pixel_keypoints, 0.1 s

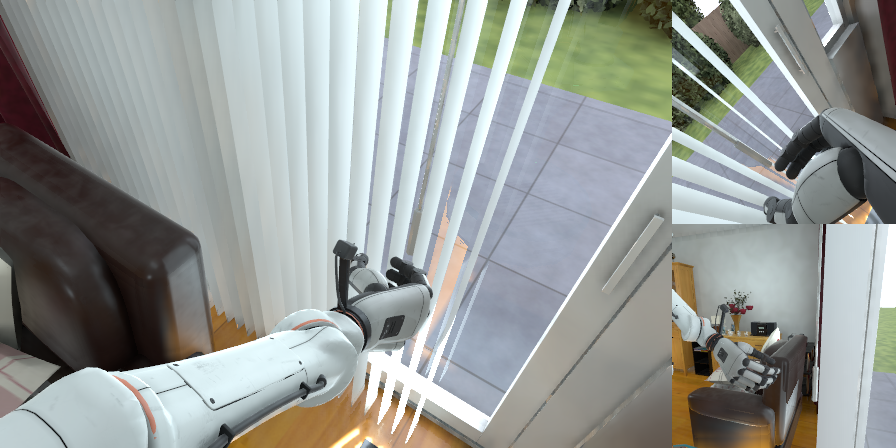R 73 70 763, -12 -34 93, 95 22 21, 38, tips 22 37 176, 30 96 178, 6 96 178, -18 97 173, -39 100 155. Camera 1652, 2 -71 -71

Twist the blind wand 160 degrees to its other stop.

R566625524538554516573567511t500500500i500500500m500500500l500500500
